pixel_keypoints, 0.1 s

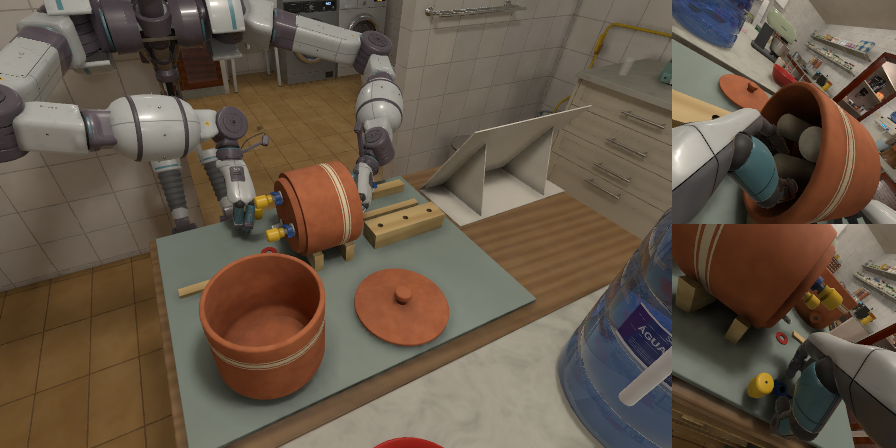R -249 1 974, -18 79 58, 36 60 -71, 20, tips 24 30 133, 25 86 136, 8 54 93. L -31 -35 928, -86 50 -5, -43 -68 59, 41, tips 22 -28 153, 30 -88 154, 6 -90 154. Base. Camera 656, 2 -77 -64

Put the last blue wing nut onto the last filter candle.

R407444504405495500407507506t500500500m500500500 L527443500483469495491487504t504472492i499518495m500510497 B500500500
